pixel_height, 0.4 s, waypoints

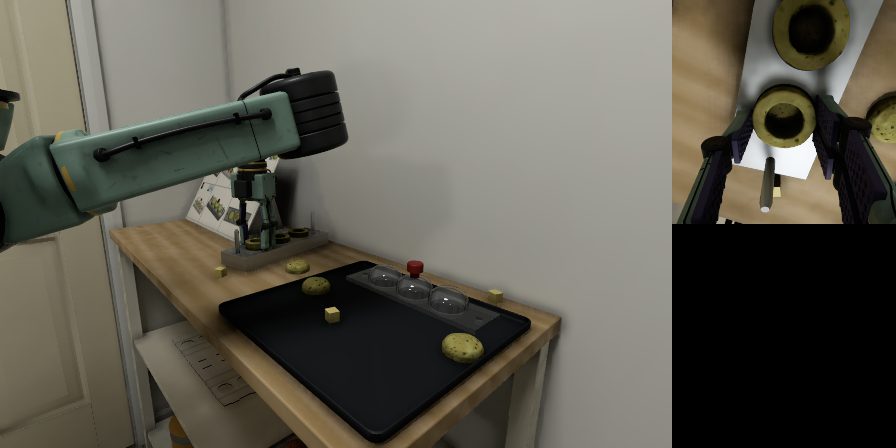R -183 226 808, 0 100 0, 92 0 -40, 51. Base. Camera 281, 0 23 97, 100 0 0

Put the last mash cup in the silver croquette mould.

R255238051500500500509
